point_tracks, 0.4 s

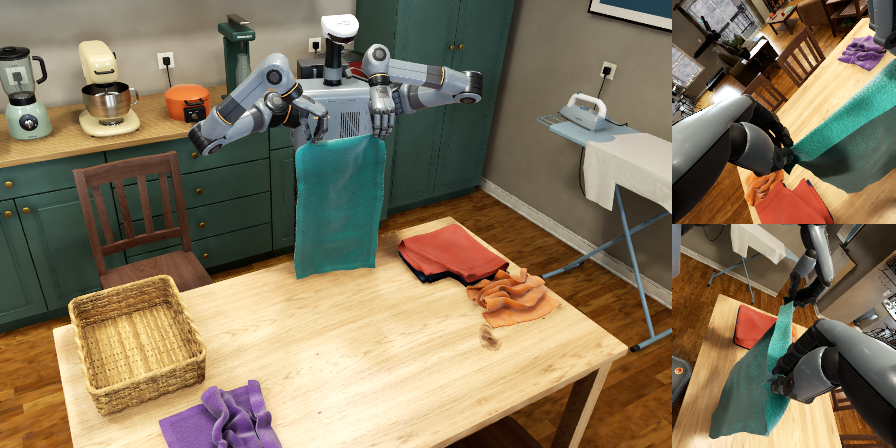R -67 -262 1652, -3 84 54, 100 -1 7, 1, tips 17 35 125, 24 52 125, 6 53 127, -13 48 121. L 124 -280 1701, -3 85 52, -23 -51 83, 0, tips 17 -44 122, 25 -58 122, 6 -53 127, -13 -51 121. Base. Camera 1915, 3 -85 -53
0: (312.6, 95.4, 1.588)
1: (308.9, 134.6, 1.652)
2: (316.0, 134.6, 1.653)
3: (0.017, 0.035, 0.125)
4: (0.024, 0.052, 0.125)
5: (0.006, 0.053, 0.127)
6: (-0.013, 0.048, 0.121)
10: (378.5, 92.8, 1.639)
11: (374.7, 129.9, 1.710)
12: (376.6, 132.4, 1.693)
13: (0.017, -0.044, 0.122)
14: (0.025, -0.058, 0.122)
15: (0.006, -0.053, 0.127)
16: (-0.013, -0.051, 0.121)
base: (0.000, 0.000, 0.000)

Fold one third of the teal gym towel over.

0: (314.7, 113.5, 1.582)
1: (311.1, 152.1, 1.646)
2: (317.9, 152.2, 1.646)
3: (0.021, 0.072, 0.107)
4: (0.022, 0.032, 0.116)
5: (0.006, 0.039, 0.119)
6: (-0.013, 0.048, 0.120)
10: (381.0, 109.6, 1.632)
11: (377.1, 146.3, 1.703)
12: (379.0, 148.9, 1.686)
13: (0.022, -0.072, 0.107)
14: (0.024, -0.047, 0.118)
15: (0.006, -0.038, 0.118)
